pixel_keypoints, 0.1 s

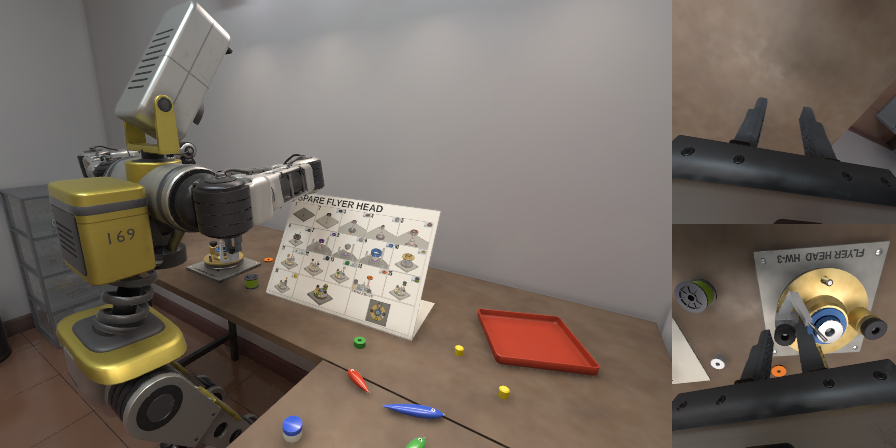R -319 71 1057, -1 96 28, -90 -13 41, 28. L -561 -73 1316, -2 96 28, -94 -11 33, 40. Base. Camera 453, 1 -96 -28

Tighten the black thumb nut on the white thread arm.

R394477500405532510389533490 B500500500
